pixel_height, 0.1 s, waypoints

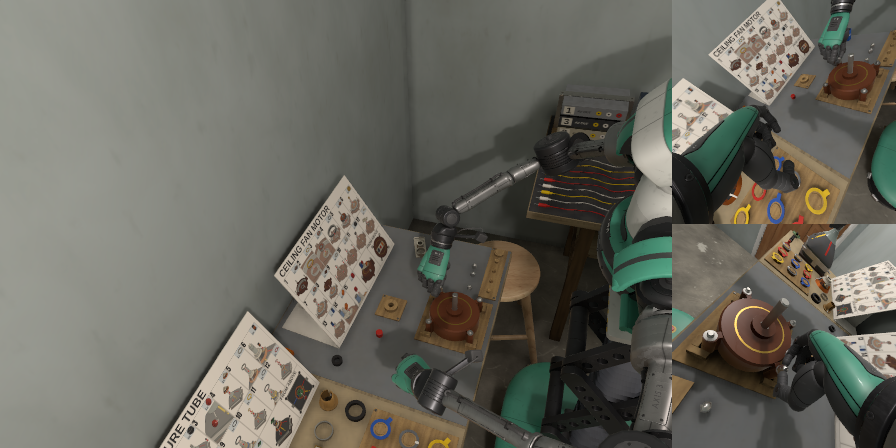R 138 1177 895, 1 100 0, -48 1 -88, 2, tips 17 34 107, 19 59 108, 6 43 73, -10 40 66, -21 39 59. L 54 1047 539, 16 98 8, 52 -1 -85, 31, tips 16 -15 107, 16 -78 108, 6 -44 75, -10 -40 66, -22 -39 59. Base. Camera 1235, -9 70 71, 99 13 0

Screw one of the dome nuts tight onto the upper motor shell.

R438289059500503500498t500503497i500498497m500500501r500500499l500500499 L423383189500500500501t500500501i500500501m499500500r500499500l501500500 B500500500
